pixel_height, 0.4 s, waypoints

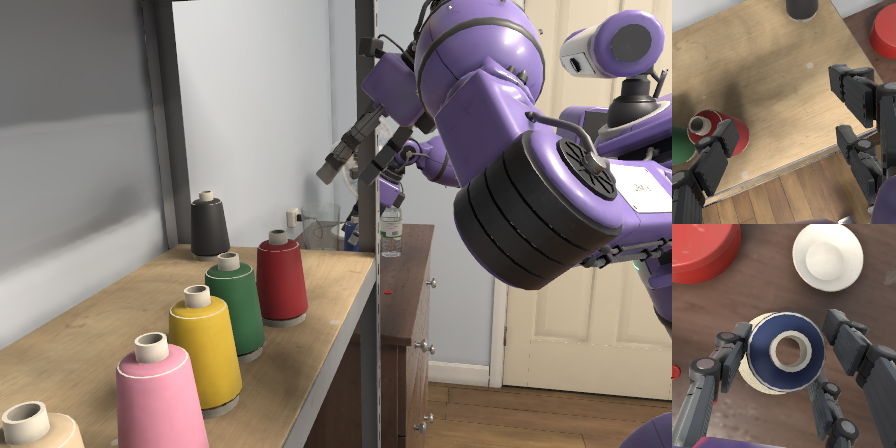R 41 390 1362, -49 87 5, 11 0 99, 59. L 8 120 763, -60 75 27, 42 1 91, 86. Camera 521, -1 26 97, 100 3 0

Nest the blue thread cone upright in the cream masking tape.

R355238115500500500483 L343165401500501500500
